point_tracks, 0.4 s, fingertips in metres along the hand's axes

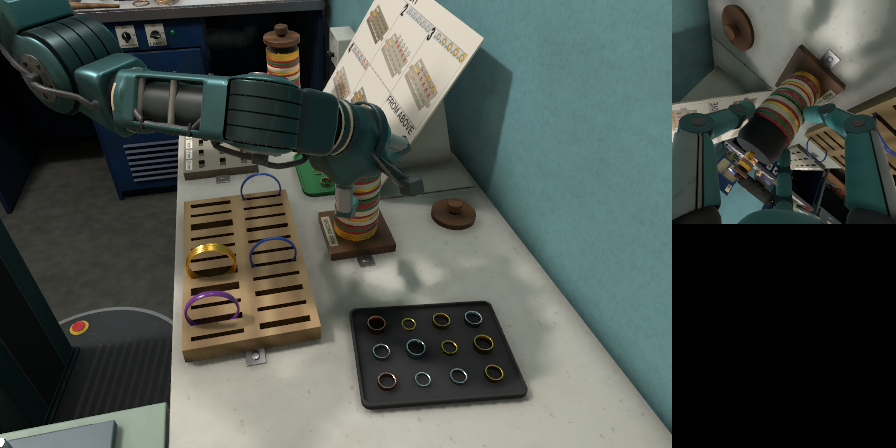R 27 -63 668, 11 27 96, -94 35 1, 69, tips 0 -47 153, 30 17 151, -41 24 153. Base. Camera 1325, 1 -77 -64
0: (347.0, 139.0, 0.553)
1: (385.4, 165.1, 0.667)
2: (324.2, 188.3, 0.668)
3 thumb: (0.000, -0.047, 0.153)
4 index: (0.030, 0.017, 0.151)
5 middle: (-0.041, 0.024, 0.153)
base: (0.000, 0.000, 0.000)

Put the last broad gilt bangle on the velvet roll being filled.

0: (329.4, 78.0, 0.514)
1: (377.1, 135.7, 0.622)
2: (304.4, 164.8, 0.611)
3 thumb: (0.000, -0.048, 0.153)
4 index: (0.041, 0.023, 0.153)
5 middle: (-0.043, 0.025, 0.153)
